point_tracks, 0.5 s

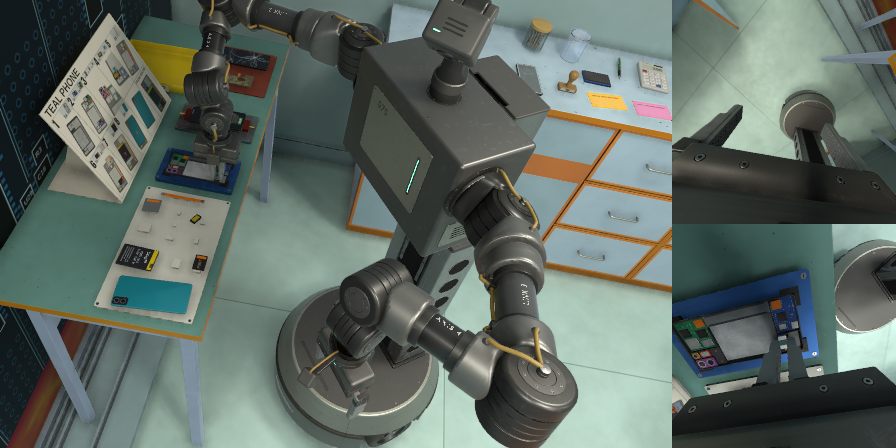R -316 -133 1572, -15 62 77, 98 19 4, 11. L 1 278 1037, -15 62 77, -46 -74 50, 110. Base. Camera 2011, 15 -62 -77
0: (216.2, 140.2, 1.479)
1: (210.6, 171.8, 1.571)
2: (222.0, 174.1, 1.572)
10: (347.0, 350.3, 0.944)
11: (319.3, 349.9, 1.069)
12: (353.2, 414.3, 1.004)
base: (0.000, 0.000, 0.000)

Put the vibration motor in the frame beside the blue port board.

0: (216.1, 141.1, 1.482)
1: (207.7, 172.1, 1.573)
2: (224.8, 175.4, 1.575)
10: (346.9, 350.2, 0.944)
11: (319.3, 349.8, 1.069)
12: (353.2, 414.2, 1.004)
